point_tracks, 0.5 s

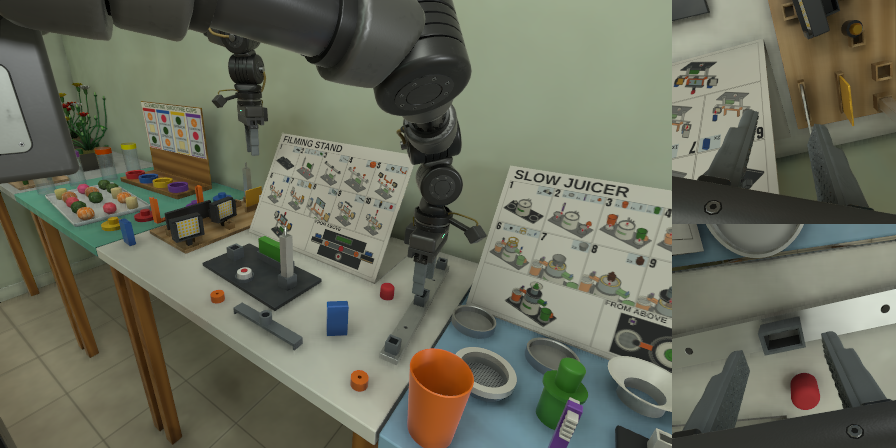R 177 114 701, -2 91 41, -50 34 -79, 58. L -237 -212 983, -2 91 40, -44 -37 82, 41. Base. Camera 448, 2 -91 -41
0: (430.4, 225.3, 0.652)
1: (428.1, 270.6, 0.732)
2: (416.4, 288.7, 0.670)
10: (248.5, 103.9, 0.935)
11: (249.3, 146.4, 1.008)
12: (254.4, 150.5, 0.958)
base: (0.000, 0.000, 0.000)

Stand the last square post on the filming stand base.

0: (430.6, 225.3, 0.652)
1: (428.2, 270.6, 0.731)
2: (416.5, 288.7, 0.669)
10: (242.6, 106.4, 1.047)
11: (240.4, 144.6, 1.115)
12: (251.2, 147.7, 1.077)
